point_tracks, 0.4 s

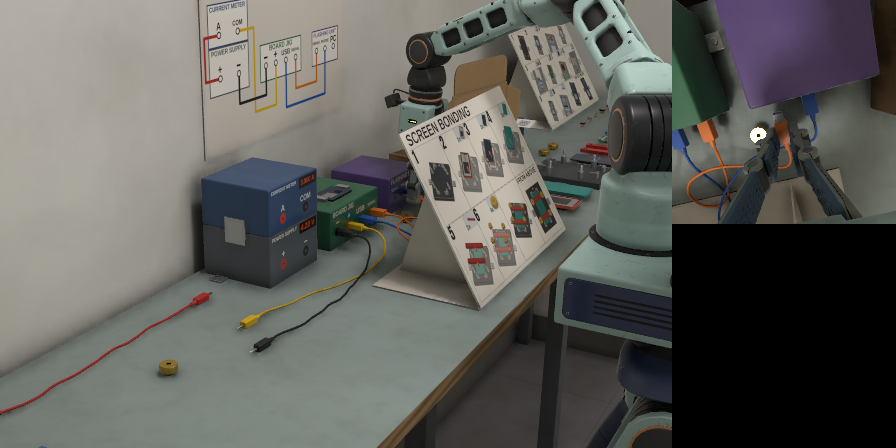R 158 -64 1971, -6 93 36, 50 -29 82, 15. Base. Camera 659, 0 -94 -34
0: (421.0, 131.6, 1.928)
1: (411.8, 192.8, 1.957)
2: (419.6, 188.2, 1.985)
base: (0.000, 0.000, 0.000)

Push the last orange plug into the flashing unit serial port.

0: (420.7, 132.6, 1.929)
1: (413.1, 192.7, 1.964)
2: (417.6, 190.0, 1.981)
